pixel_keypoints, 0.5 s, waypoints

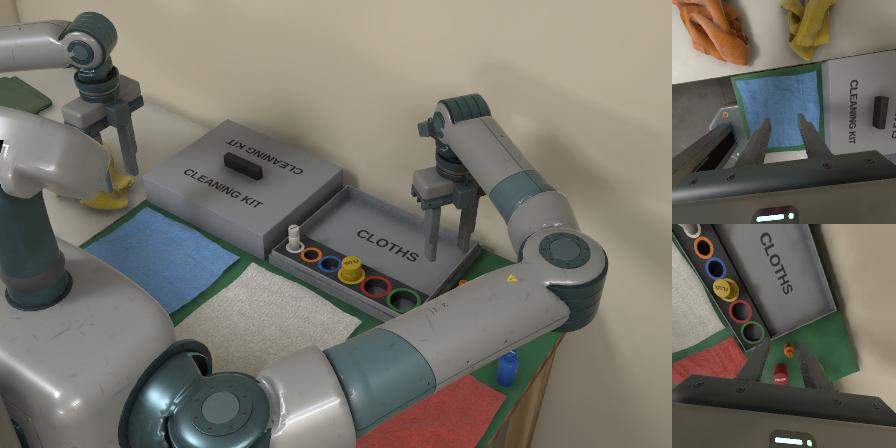R 188 41 1393, 0 76 65, 94 -23 27, 50. L -377 -83 1426, 0 76 65, 58 -53 62, 49. Base. Camera 1048, 0 -76 -65

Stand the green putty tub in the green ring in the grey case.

R675473480650572473678540488 L271340500 B500500500
